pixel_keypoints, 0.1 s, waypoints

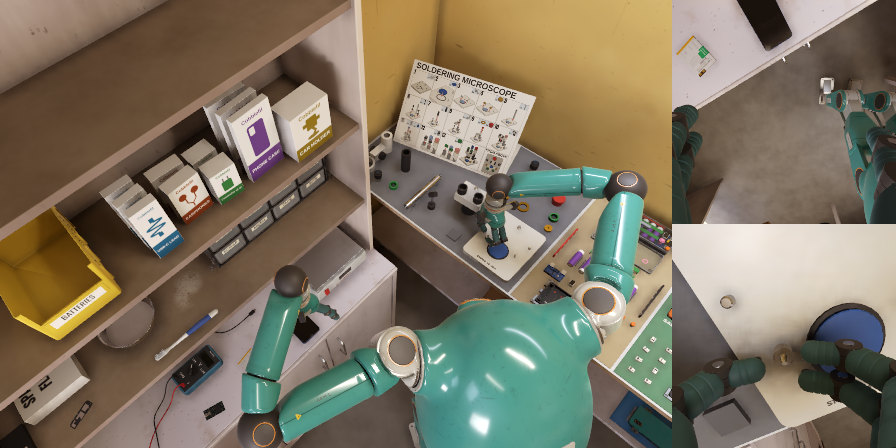R 478 38 1503, 12 61 79, 37 71 -60, 23, tips 0 -22 130, 12 20 131, -12 17 130. L -74 250 1216, 9 54 83, 98 -21 3, 126, tips 0 75 145, 12 -74 147, -12 -74 147. Base. Camera 1350, -9 -54 -84

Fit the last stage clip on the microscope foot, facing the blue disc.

R659461459651493460656505463t500502500i500498500m500501500 L463617499498637499442654499
